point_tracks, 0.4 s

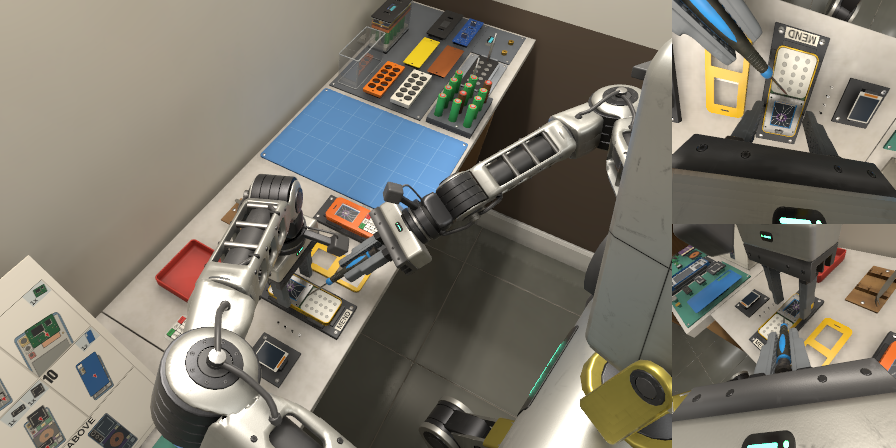R 23 72 816, -80 55 23, -34 -74 58, 16. L -68 100 831, 6 65 76, -50 68 -54, 56. Base. Camera 759, 3 -61 -79
0: (411.3, 227.0, 0.788)
1: (353.3, 276.2, 0.805)
2: (345.5, 258.7, 0.826)
10: (283.9, 238.4, 0.739)
11: (281.3, 301.2, 0.810)
12: (306.1, 266.9, 0.851)
base: (0.000, 0.000, 0.000)

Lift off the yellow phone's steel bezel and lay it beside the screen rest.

0: (411.6, 228.2, 0.789)
1: (351.9, 273.3, 0.811)
2: (347.5, 263.5, 0.822)
10: (283.8, 238.6, 0.739)
11: (281.2, 301.3, 0.810)
12: (306.0, 267.1, 0.851)
